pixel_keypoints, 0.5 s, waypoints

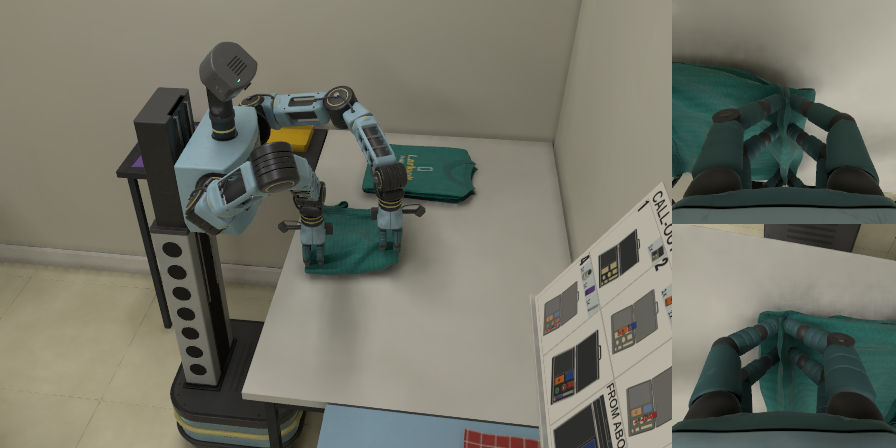R -59 98 1903, 2 79 61, 1 -61 79, 1, tips 19 -10 129, 19 6 128, -19 10 129, -19 -8 128. L 142 57 1873, 2 79 61, -1 61 -79, 2, tips 18 11 129, 19 -8 128, -19 -9 129, -19 9 129. Base. Camera 1270, -3 -79 -61

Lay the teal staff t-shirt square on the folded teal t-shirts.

R475477485477533487477528484t500521489i500471480m500469479r500530480 L553475499552531501551526497t500478488i500530479m500532478r500468478 B500500500
